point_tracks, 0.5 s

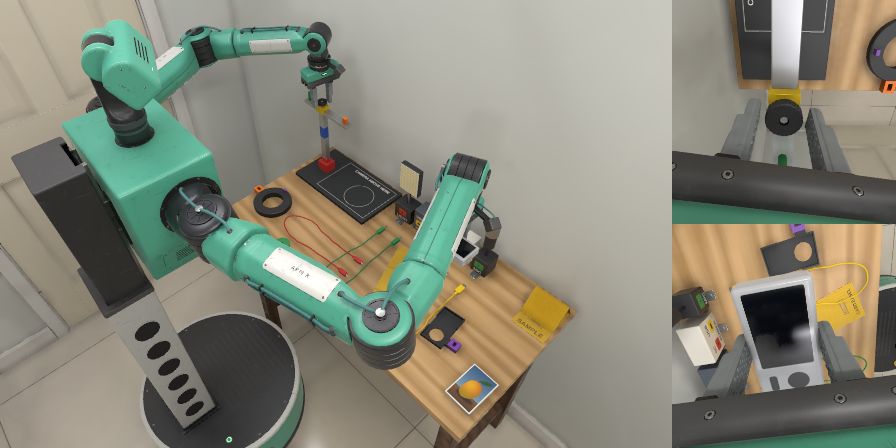R 265 43 1111, 4 68 73, -75 50 -42, 57. L -44 -390 1552, 4 68 74, -85 41 -33, 41. Base. Camera 1158, -4 -68 -73
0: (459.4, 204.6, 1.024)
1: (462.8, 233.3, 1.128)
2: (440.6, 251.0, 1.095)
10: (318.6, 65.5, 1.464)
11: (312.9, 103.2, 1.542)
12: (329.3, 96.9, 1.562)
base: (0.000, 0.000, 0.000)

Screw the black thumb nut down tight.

0: (459.3, 204.3, 1.023)
1: (461.4, 234.1, 1.125)
2: (442.0, 249.5, 1.097)
10: (318.5, 65.6, 1.464)
11: (322.2, 105.4, 1.532)
12: (319.7, 94.8, 1.573)
